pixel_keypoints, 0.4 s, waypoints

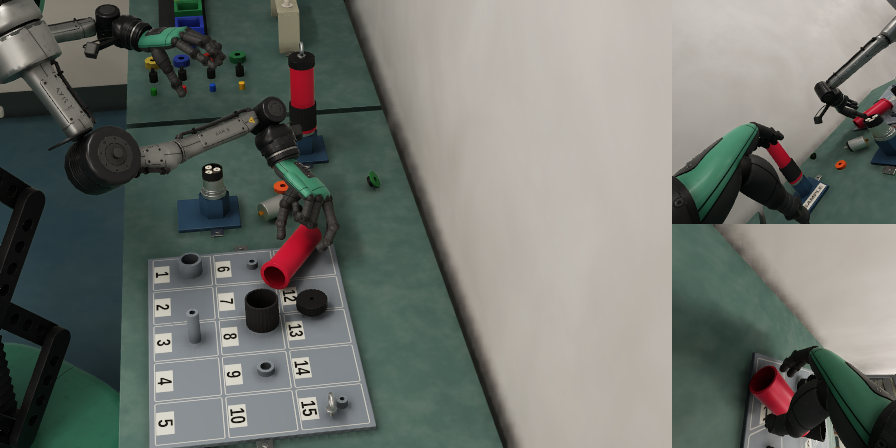R -59 24 1959, -19 97 15, 91 23 -34, 64, tips 15 7 124, 24 86 126, 6 86 125, -10 40 66, -21 39 60. L -272 -287 2193, 64 75 14, -62 40 67, 96, tips 15 12 123, 21 -106 124, 4 -106 125, -12 -107 122, -28 -104 102. Base. Camera 1184, 0 -82 -58

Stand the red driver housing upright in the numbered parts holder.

R478424504446516503486532504t500503500i500498500m500497500r500500500l500501499 L320209500 B500500500
